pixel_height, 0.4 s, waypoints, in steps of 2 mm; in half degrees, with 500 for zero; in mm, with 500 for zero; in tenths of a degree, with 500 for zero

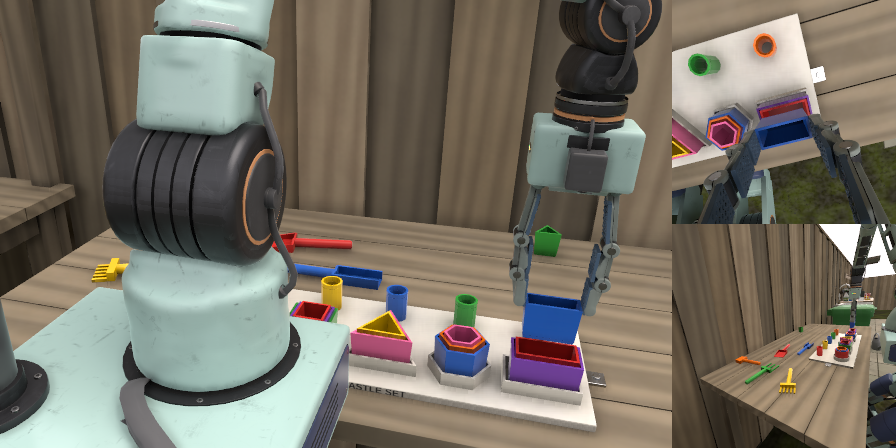R 240 307 554, -1 100 1, 97 1 -26, 57. Base. Camera 1202, 0 39 92, 100 -1 0

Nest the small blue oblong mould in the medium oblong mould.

R555290447500499500495 B500500500
